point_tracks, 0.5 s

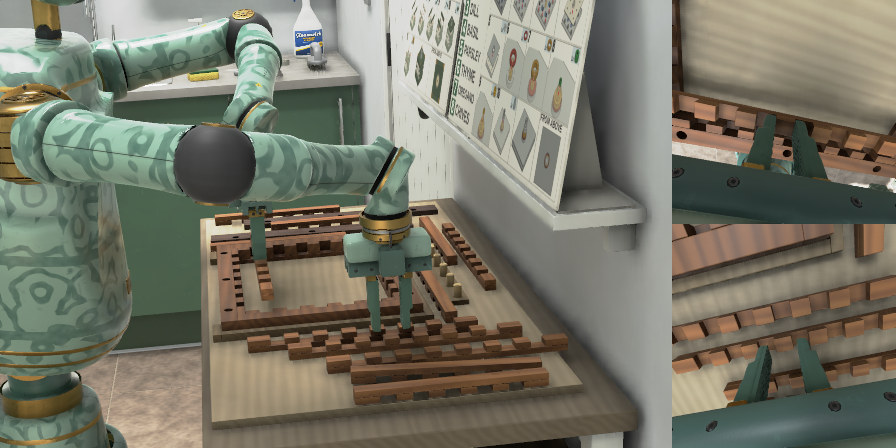R 74 130 1518, 6 96 29, 99 -9 10, 29. L -122 42 1781, 5 97 26, 12 25 -96, 20. Base. Camera 606, -5 -96 -28
0: (385.5, 234.3, 1.484)
1: (371.6, 320.5, 1.516)
2: (407.5, 316.9, 1.521)
10: (252.8, 175.9, 1.750)
11: (258.9, 253.0, 1.762)
12: (257.5, 246.2, 1.800)
base: (0.000, 0.000, 0.000)

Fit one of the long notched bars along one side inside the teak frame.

0: (385.8, 237.1, 1.485)
1: (372.0, 323.3, 1.517)
2: (407.9, 319.6, 1.522)
10: (252.6, 179.2, 1.752)
11: (258.3, 254.5, 1.773)
12: (257.6, 251.1, 1.792)
base: (0.000, 0.000, -0.001)
